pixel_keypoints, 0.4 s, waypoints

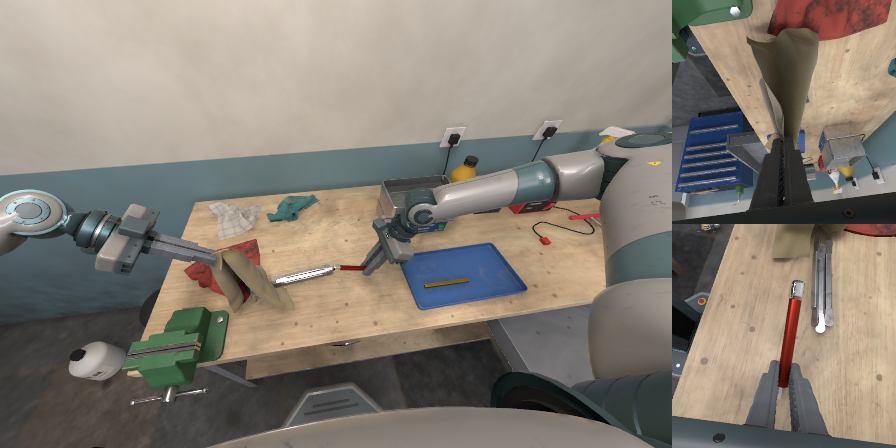R 92 134 676, -40 67 63, -20 -73 65, 14. L -283 74 504, 76 34 55, -15 -74 66, 3. Base. Head -8 48. Camera 1576, 0 -67 -75

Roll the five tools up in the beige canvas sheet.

R551528499530570504528560495 L303523490370542487369551496 B500500500
